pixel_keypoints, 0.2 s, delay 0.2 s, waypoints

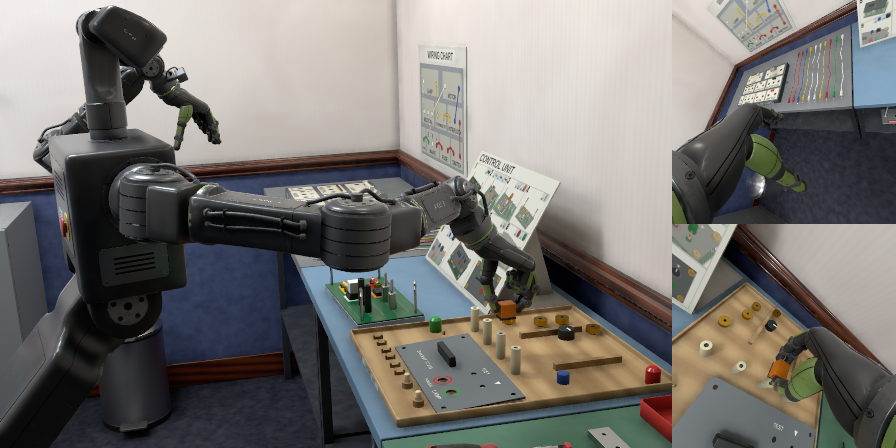R 296 140 1335, 3 97 23, 98 -8 19, 22, tips 15 27 124, 24 64 125, 7 65 125, -10 42 56, -22 42 51. L -338 -198 1877, 4 97 24, -70 20 -68, 96, tips 15 12 123, 21 -106 124, 4 -106 125, -13 -107 122, -28 -104 102. Base. Camera 579, -5 -97 -25

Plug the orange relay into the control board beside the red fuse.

R651496574643590573657589571t502524491i498488496m499488495r500500500l501498501 L357303500341382500380373500 B500500500
